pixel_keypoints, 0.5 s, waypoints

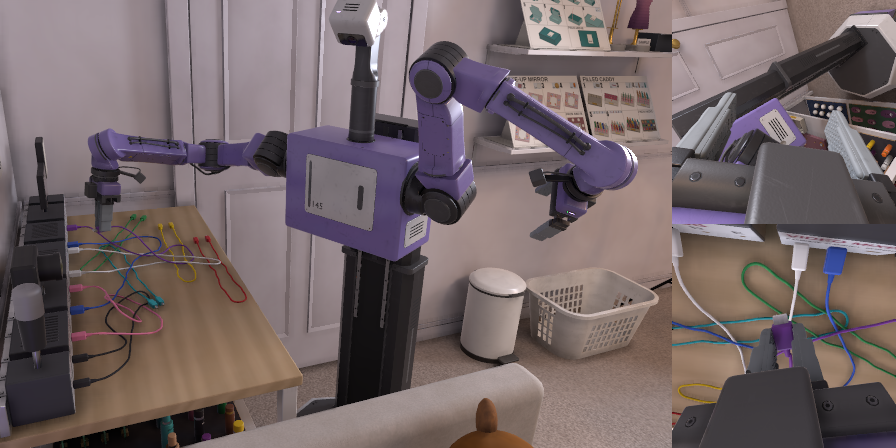R -613 2 1501, -15 95 26, -65 -30 70, 20. L 419 -24 1161, -22 36 91, -24 88 -41, 94. Base. Camera 675, 5 -93 -36

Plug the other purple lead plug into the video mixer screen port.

R250444542248508547247503540 L738444500 B500500500
